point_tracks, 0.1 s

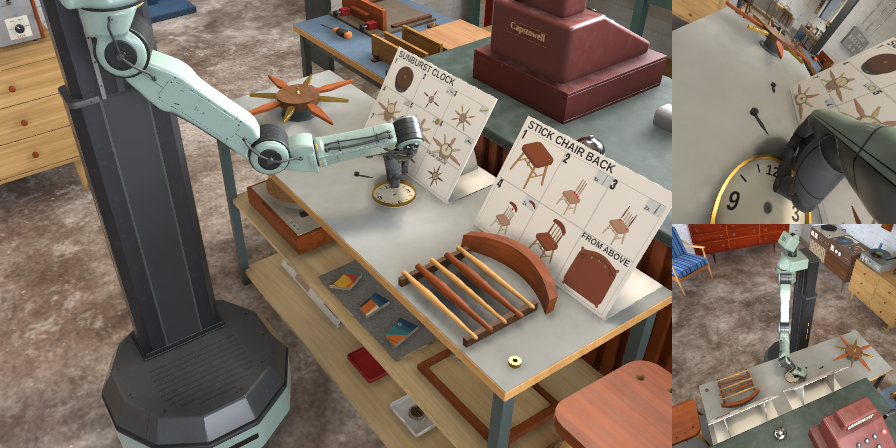R 158 -114 1990, 5 79 61, -8 -60 79, 0, tips 22 46 129, 25 64 131, 8 52 90, -13 48 80. Base. Camera 1105, -5 -80 -60
0: (391.5, 145.3, 1.917)
1: (392.0, 184.2, 1.982)
2: (391.0, 180.2, 1.998)
3: (0.022, 0.046, 0.129)
4: (0.025, 0.064, 0.131)
5: (0.008, 0.052, 0.090)
6: (-0.013, 0.048, 0.080)
base: (0.000, 0.000, 0.000)

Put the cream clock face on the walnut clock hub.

0: (391.5, 145.3, 1.917)
1: (392.1, 184.2, 1.982)
2: (391.0, 180.2, 1.998)
3: (0.024, 0.058, 0.122)
4: (0.027, 0.051, 0.123)
5: (0.008, 0.052, 0.086)
6: (-0.013, 0.048, 0.077)
